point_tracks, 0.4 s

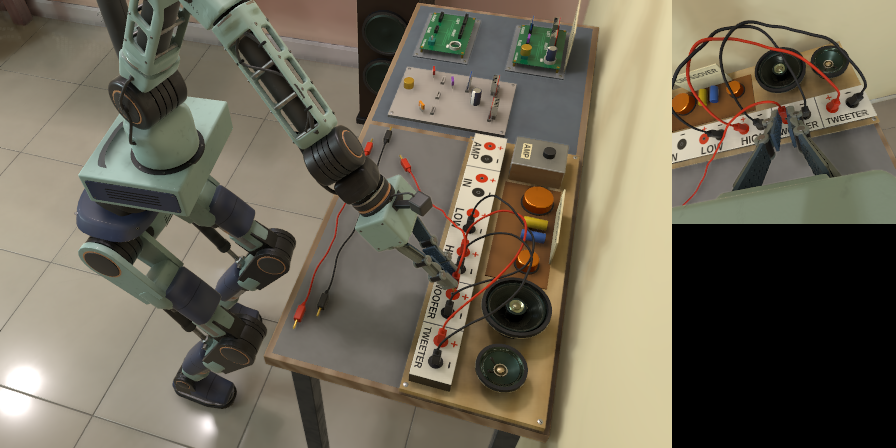R 177 80 1038, 64 63 44, -31 74 -60, 11. Base. Camera 1801, -5 -63 -77
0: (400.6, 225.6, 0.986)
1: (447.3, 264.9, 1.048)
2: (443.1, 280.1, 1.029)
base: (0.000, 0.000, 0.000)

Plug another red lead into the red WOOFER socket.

0: (400.5, 226.1, 0.988)
1: (446.2, 267.8, 1.047)
2: (443.6, 277.7, 1.035)
